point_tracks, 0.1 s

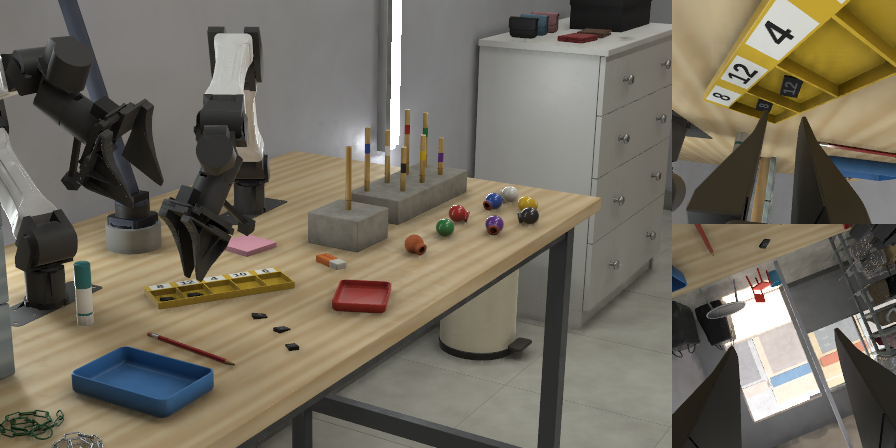R -284 -50 1636, 81 58 -10, 42 -45 78, 75. L -225 77 1797, -38 91 -19, 76 19 -62, 25. Camera 635, 0 -96 -29
0: (76.4, 141.7, 1.648)
1: (122.1, 203.2, 1.599)
2: (158.6, 175.3, 1.673)
10: (224.2, 203.8, 1.820)
11: (204.2, 274.3, 1.784)
12: (185.0, 268.3, 1.811)

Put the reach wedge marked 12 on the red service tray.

0: (76.5, 141.9, 1.648)
1: (122.2, 203.4, 1.599)
2: (158.6, 175.5, 1.674)
10: (225.2, 205.7, 1.823)
11: (205.5, 276.3, 1.787)
12: (186.2, 270.2, 1.814)
